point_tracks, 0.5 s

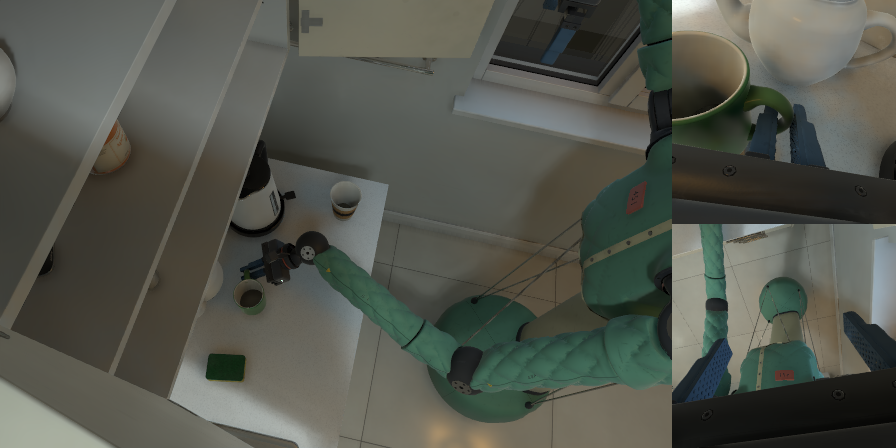R 340 -310 790, -6 42 90, 21 -88 43, 110. L -244 134 1355, -88 35 32, -20 -89 42, 13. Camera 1353, 7 -42 -90
0: (589.7, -41.5, 0.681)
1: (548.8, 57.3, 0.762)
2: (550.9, -1.2, 0.818)
10: (282.5, 258.2, 1.316)
11: (244.3, 266.8, 1.362)
12: (245.8, 278.2, 1.348)

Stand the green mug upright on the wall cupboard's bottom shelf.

0: (589.3, -41.7, 0.682)
1: (548.5, 57.1, 0.762)
2: (550.6, -1.4, 0.818)
10: (289.4, 238.9, 1.249)
11: (248.8, 250.6, 1.289)
12: (249.4, 257.6, 1.280)
